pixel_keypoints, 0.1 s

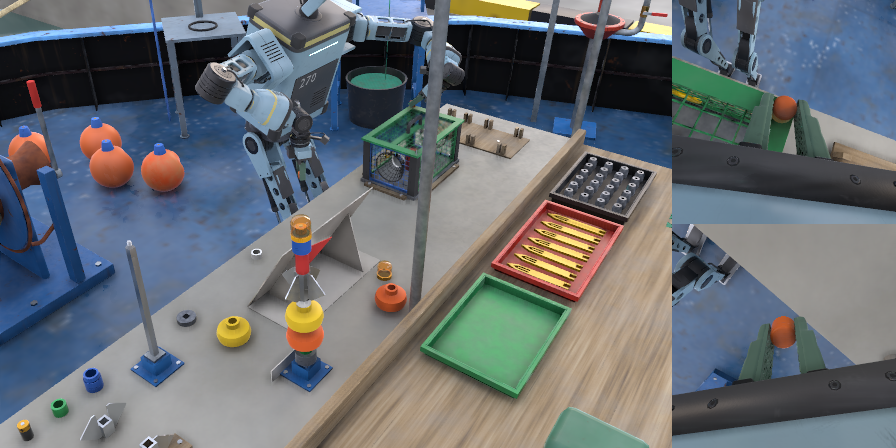R -120 -172 2233, 0 81 59, 32 56 -77, 23. L 311 -488 2593, -63 39 67, 45 -52 72, 23. Base. Camera 1300, 0 -82 -58

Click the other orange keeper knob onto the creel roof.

R463379500464423496465427504 L597298503576320500574323506 B500500500
